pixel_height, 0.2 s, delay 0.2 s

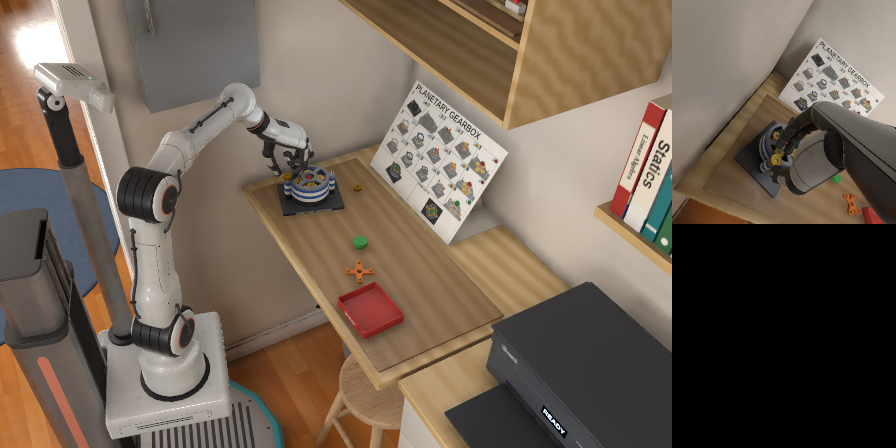R -130 1120 1492, 0 100 0, 90 0 43, 31, tips 21 40 176, 33 93 178, 9 93 178, -14 57 94, -30 56 85. Base. Camera 1245, 1 67 75, 100 -1 0

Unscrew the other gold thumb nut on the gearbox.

R286171110500500500500t500500500i500500500m500500500r500500500l500500499 B500500500
